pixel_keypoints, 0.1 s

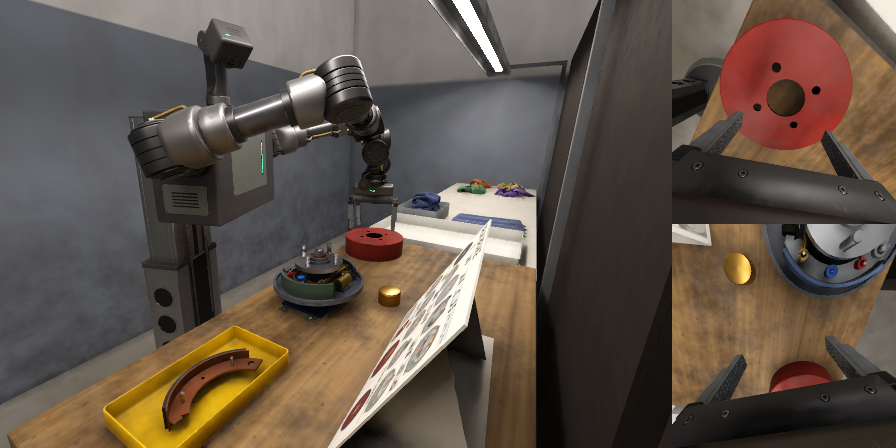R 105 3 929, -1 96 30, -98 -6 17, 110. L 143 -5 1145, -2 97 25, 98 6 -17, 110. Base. Camera 425, 2 -96 -27

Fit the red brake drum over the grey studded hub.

R536440500 L540447500558498499519495501 B522501562
